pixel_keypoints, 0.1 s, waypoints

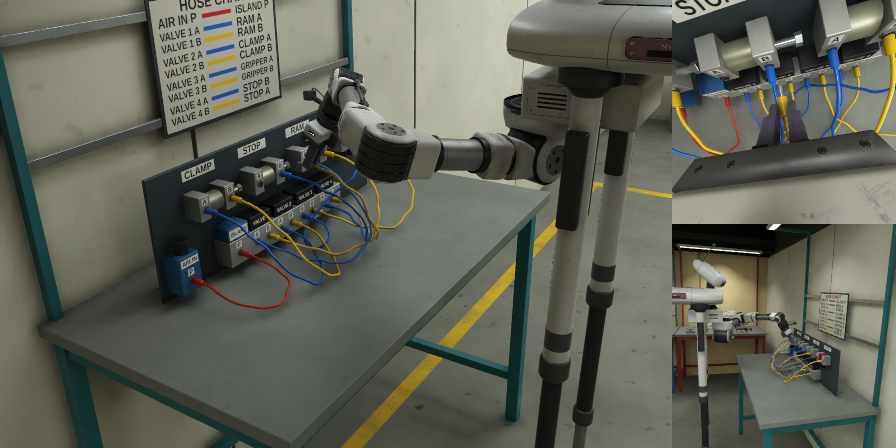R -61 -147 1648, -37 69 63, 57 -36 74, 12. Base. Camera 769, -4 -91 -41

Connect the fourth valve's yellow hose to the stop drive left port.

R476361480455422484460418479 B500500500
